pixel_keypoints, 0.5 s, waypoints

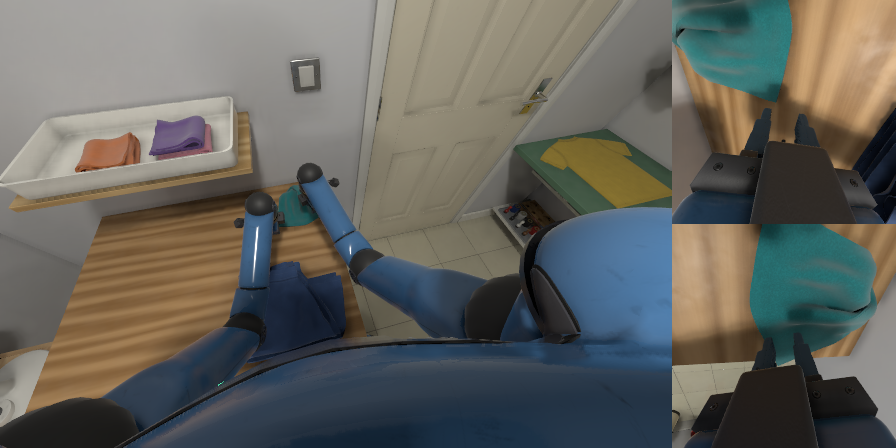R -92 -70 880, -6 34 94, -54 -80 25, 28. L -223 8 824, -8 26 96, 12 96 -25, 36. Base. Camera 1514, 0 -55 -84

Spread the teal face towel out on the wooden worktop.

R488437546494472526485459536 L437462577444498547445480562 B500500500
